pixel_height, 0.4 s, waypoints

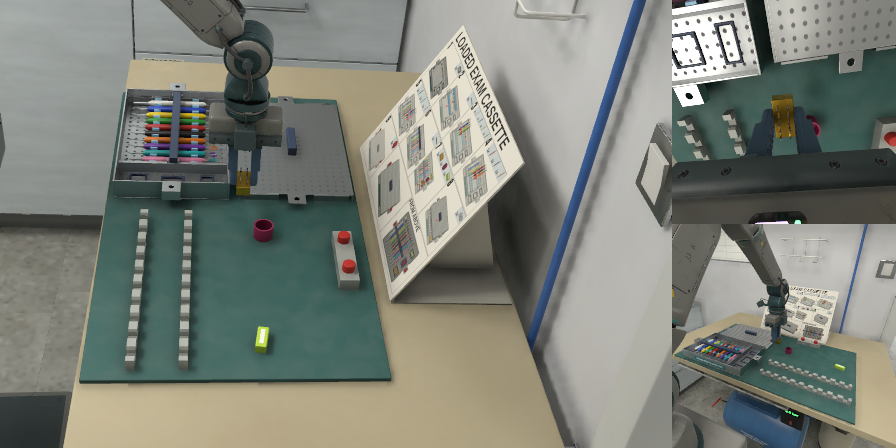R -61 862 1224, 1 100 0, 100 -1 5, 21. Base. Camera 949, 6 61 79, 99 -10 0

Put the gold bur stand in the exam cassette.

R151151084500494501479 B500500500
